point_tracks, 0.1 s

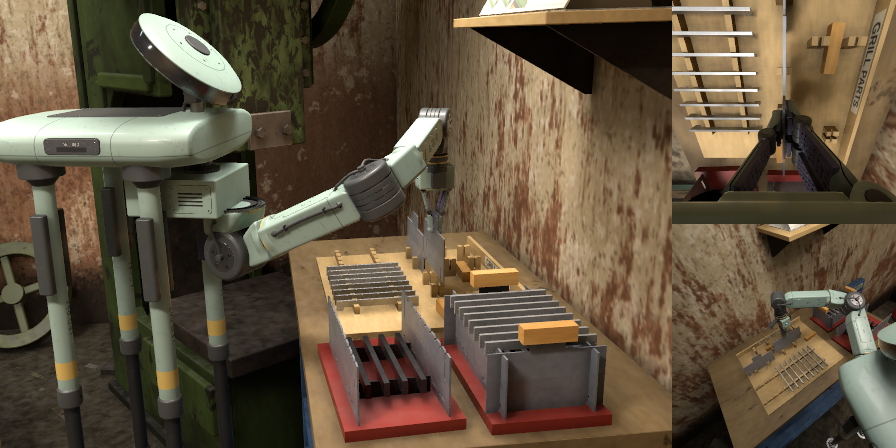R 235 3 1720, 3 96 26, 99 -5 9, 3. Base. Camera 630, -3 -97 -26
0: (433.7, 175.1, 1.689)
1: (428.5, 224.6, 1.719)
2: (437.8, 224.1, 1.721)
base: (0.000, 0.000, 0.000)

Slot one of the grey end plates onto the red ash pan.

0: (433.5, 158.2, 1.651)
1: (429.2, 209.0, 1.682)
2: (437.7, 208.6, 1.683)
